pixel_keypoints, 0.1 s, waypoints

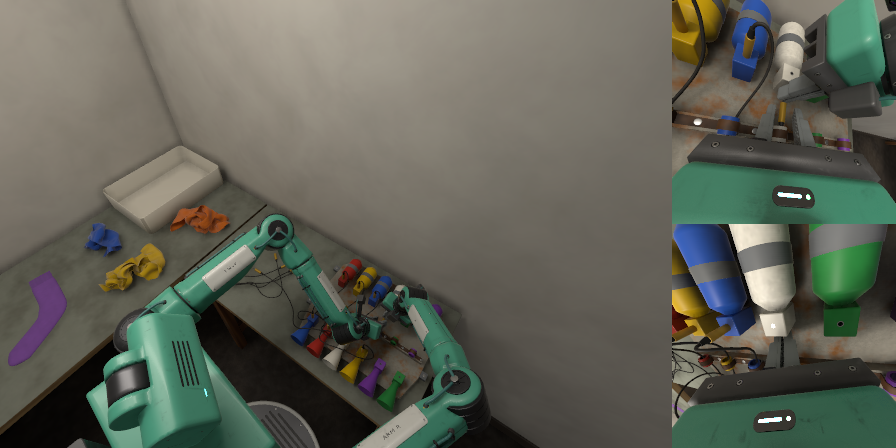R 186 334 1188, -27 48 83, 77 62 -11, 2. L 155 346 1155, 58 10 81, 78 22 -59, 26. Base. Camera 1145, 1 -65 -76

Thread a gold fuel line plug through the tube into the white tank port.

R564621501548634500551637501 L525651502 B500500500
